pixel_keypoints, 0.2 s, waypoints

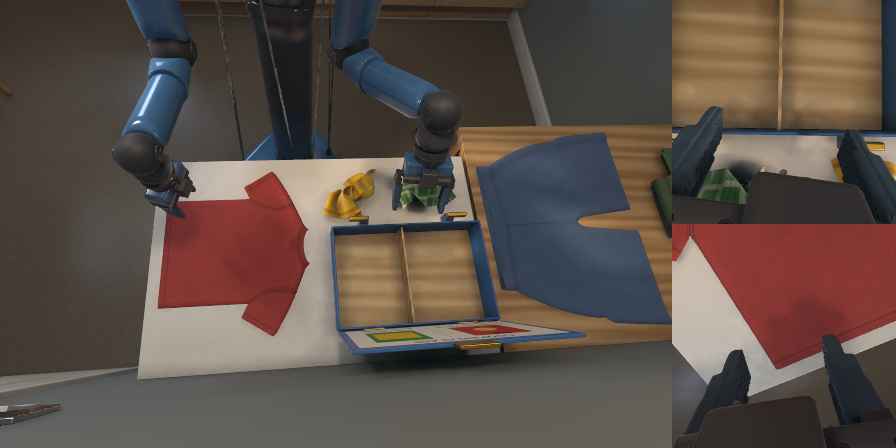R -367 -56 819, -7 31 95, -21 92 -32, 60. L 189 -44 784, -3 74 67, -100 -7 4, 94. Base. Camera 947, 7 -31 -95

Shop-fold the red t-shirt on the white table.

R320428495346438496337484496 L591398493556465490606471489
